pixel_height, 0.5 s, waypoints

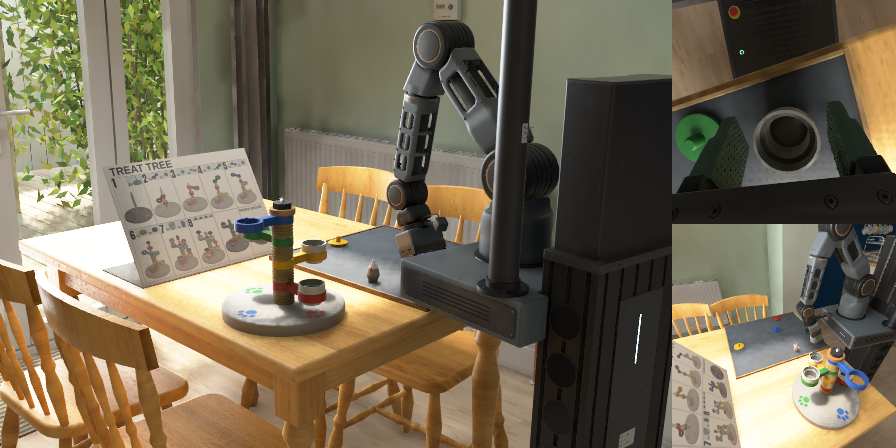R 211 536 1603, 26 89 -36, -80 0 -60, 69. Base. Camera 592, 0 25 97, 100 0 0

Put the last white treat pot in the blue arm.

R429273055500500500473 B500500500
